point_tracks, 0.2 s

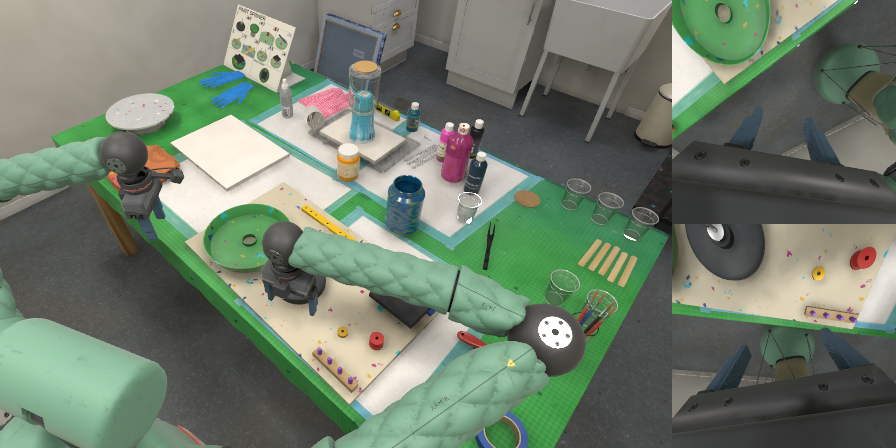R -103 184 1021, 0 70 71, 92 28 -28, 98. L -430 1 1036, 1 70 72, 0 72 -70, 57. Base. Camera 1061, 0 -69 -72
0: (286.8, 269.3, 0.935)
1: (268.9, 293.1, 1.037)
2: (313.8, 309.5, 1.004)
10: (138.0, 185.2, 0.950)
11: (150.0, 235.3, 1.009)
12: (159.4, 212.0, 1.063)
base: (0.000, 0.000, 0.000)

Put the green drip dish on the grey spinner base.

0: (278.3, 256.9, 0.976)
1: (262.7, 280.8, 1.078)
2: (304.1, 295.7, 1.047)
10: (137.9, 185.3, 0.949)
11: (149.9, 235.4, 1.009)
12: (159.3, 212.0, 1.063)
